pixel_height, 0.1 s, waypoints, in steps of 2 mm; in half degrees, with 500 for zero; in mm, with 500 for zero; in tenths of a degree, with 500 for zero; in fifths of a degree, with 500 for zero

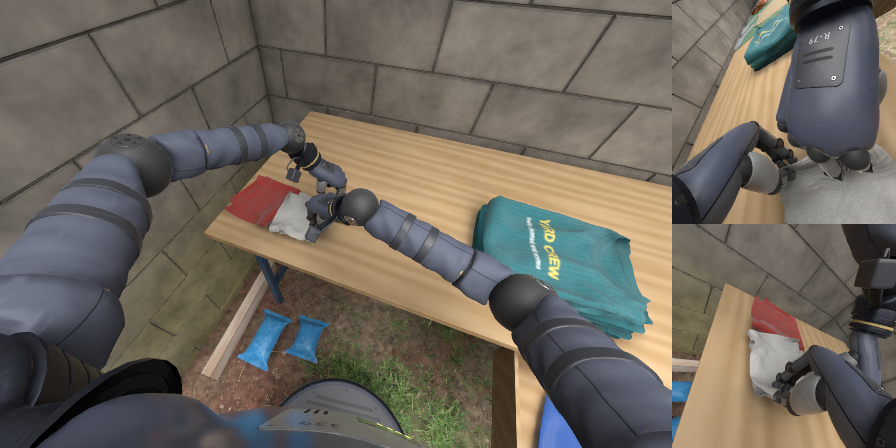R -48 549 422, -9 99 11, -63 -14 76, 0, tips 14 38 125, 24 50 125, 6 52 127, -10 41 57, -22 41 52. L -15 549 513, -6 100 1, -100 -6 2, 0, tips 15 -35 125, 27 -49 125, 6 -51 126, -10 -42 57, -22 -41 51. Base. Head 12 52. Camera 1389, 0 79 62, 100 0 0

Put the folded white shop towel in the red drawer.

R315221429502502502501t505535482i495485493m498481488r500501499l500501499 L328196429499500495500t504465483i492513494m499517490r500500500l501501500 B500500501 E501500
